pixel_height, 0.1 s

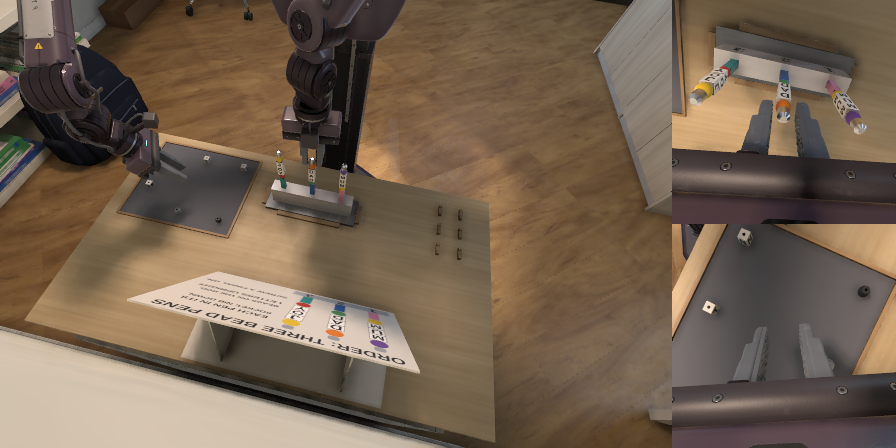R -350 633 508, 48 87 15, 30 0 -95, 28. L -23 539 480, 0 100 0, 100 0 -9, 21. Base. Camera 786, 5 86 50, 100 -5 0

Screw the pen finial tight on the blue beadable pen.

R179170153 L311158248500496500505 B500500500
